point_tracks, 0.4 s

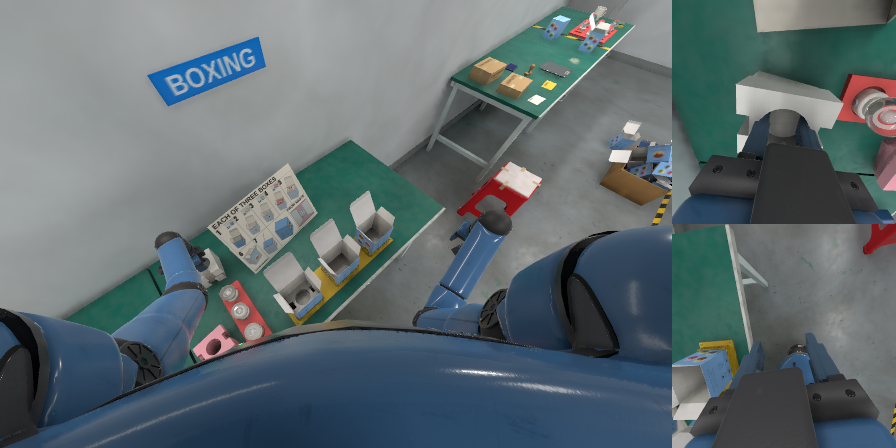R 455 68 808, 15 31 94, 73 61 -32, 60. L -555 174 939, 0 50 87, 61 69 -40, 39. Base. Camera 990, 0 -50 -87
0: (476.1, 233.0, 0.695)
1: (451.5, 235.0, 0.820)
2: (471.5, 249.1, 0.795)
10: (186.0, 253.4, 0.835)
11: (205.1, 269.8, 0.927)
12: (199.9, 259.1, 0.951)
base: (0.000, 0.000, 0.000)

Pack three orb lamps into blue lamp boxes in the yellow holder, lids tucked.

0: (476.1, 233.1, 0.695)
1: (451.5, 235.0, 0.820)
2: (471.5, 249.1, 0.795)
10: (182.8, 250.3, 0.784)
11: (204.7, 267.4, 0.878)
12: (196.9, 256.1, 0.900)
